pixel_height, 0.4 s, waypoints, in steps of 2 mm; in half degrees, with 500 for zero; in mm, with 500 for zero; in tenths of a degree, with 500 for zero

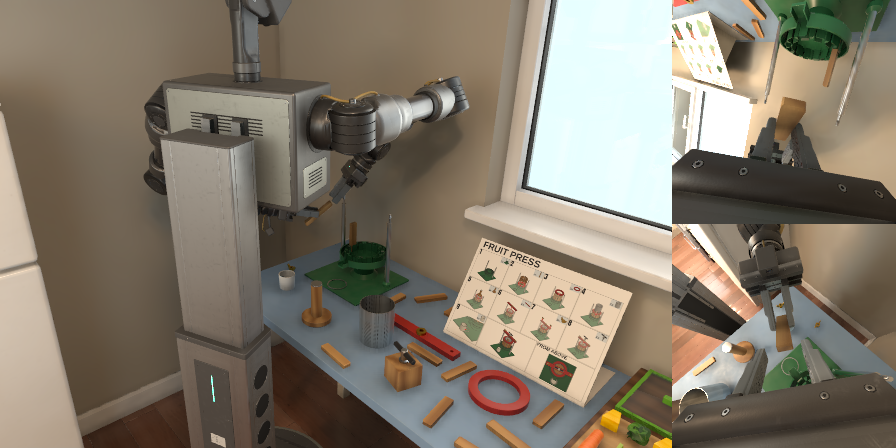R 2 582 1574, -61 79 -10, -16 0 99, 48. L -63 633 1564, 96 21 16, -17 0 99, 23. Base. Camera 1667, 0 40 92, 100 -1 0

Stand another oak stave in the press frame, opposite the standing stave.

R329201532500500500500 L314211517500500500478 B500500500
